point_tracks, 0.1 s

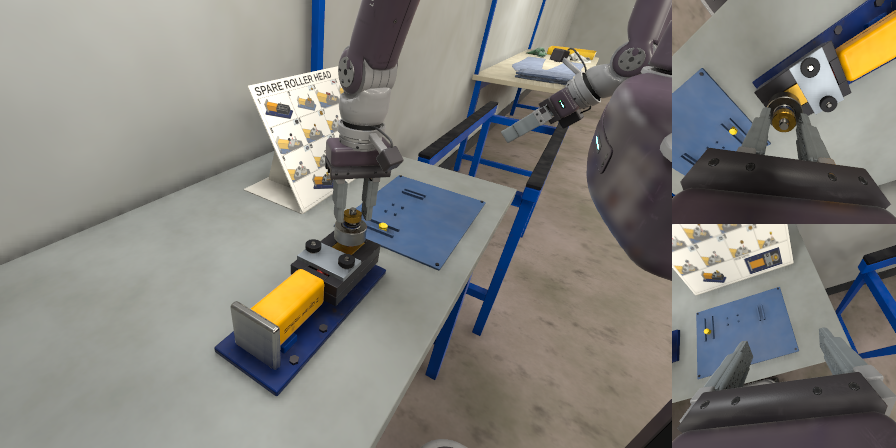R 404 -210 814, -56 35 75, 65 -38 66, 94. L 29 -21 618, -6 84 55, -97 7 -22, 38. Base. Camera 448, 6 -84 -54
0: (573.4, 95.5, 0.724)
1: (508.0, 133.9, 0.777)
2: (524.5, 123.4, 0.852)
10: (358.8, 142.6, 0.552)
11: (335.3, 211.7, 0.611)
12: (368.3, 209.5, 0.624)
base: (0.000, 0.000, 0.000)

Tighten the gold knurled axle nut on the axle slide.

10: (358.2, 143.0, 0.553)
11: (338.8, 216.0, 0.603)
12: (364.4, 206.0, 0.635)
